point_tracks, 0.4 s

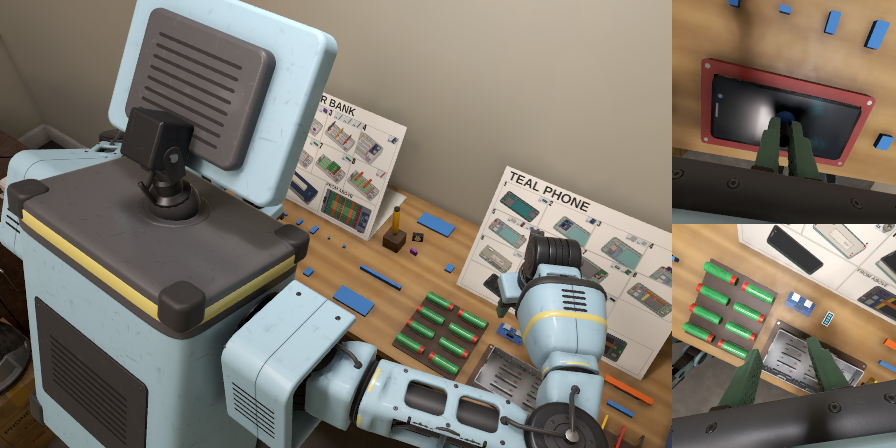R 343 163 1056, 1 52 86, 100 -7 3, 50. L -177 25 1366, 2 67 74, 81 42 -40, 10. Base. Camera 1075, -1 -67 -75
0: (534.7, 281.8, 0.954)
1: (497.8, 310.2, 1.055)
2: (534.4, 307.4, 1.057)
10: (256.7, 199.1, 1.277)
11: (267.6, 236.0, 1.360)
12: (258.2, 230.7, 1.372)
base: (0.000, 0.000, 0.000)

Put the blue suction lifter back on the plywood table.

0: (534.6, 281.6, 0.954)
1: (497.7, 310.1, 1.056)
2: (534.3, 307.3, 1.058)
10: (247.4, 194.5, 1.290)
11: (264.2, 233.4, 1.362)
12: (258.3, 231.0, 1.373)
